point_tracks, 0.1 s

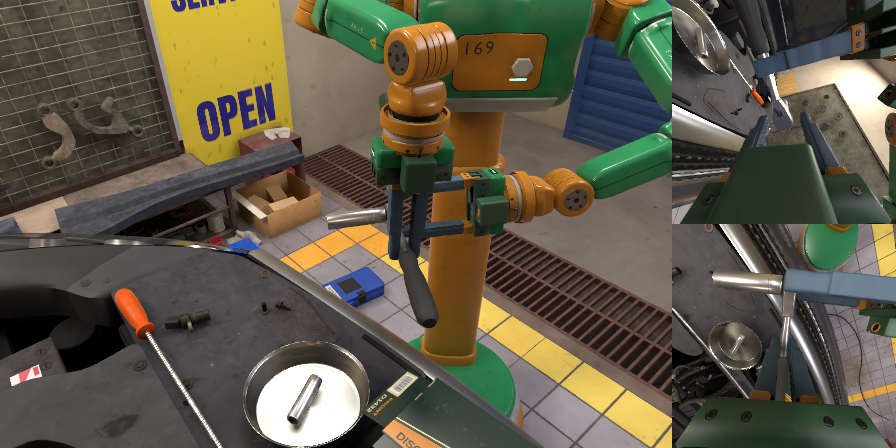R 81 28 608, 1 83 56, 99 -7 8, 12. L 80 -15 670, -99 12 -4, -9 -90 -42, 48. Camera 1372, -5 -82 -57
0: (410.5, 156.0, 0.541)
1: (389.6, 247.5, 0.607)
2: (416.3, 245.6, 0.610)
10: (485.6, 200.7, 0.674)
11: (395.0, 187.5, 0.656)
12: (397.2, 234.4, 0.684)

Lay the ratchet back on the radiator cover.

0: (410.8, 154.5, 0.540)
1: (394.8, 246.0, 0.607)
2: (411.3, 244.8, 0.608)
10: (488.5, 200.2, 0.674)
11: (398.0, 186.8, 0.656)
12: (400.1, 233.8, 0.684)
